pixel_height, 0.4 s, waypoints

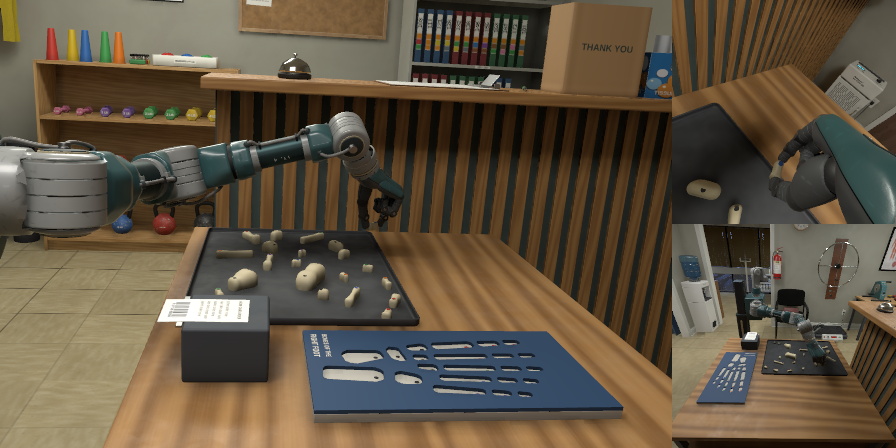R 95 329 1281, -10 98 19, 86 -1 50, 8, tips 15 31 124, 16 66 125, 7 44 67, -10 42 59, -22 40 54. Base. Camera 413, 1 26 97, 100 -6 0

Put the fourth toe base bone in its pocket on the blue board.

R403246083499520501492t501505499i501495499m500500500r500500500l500499500 B500500500
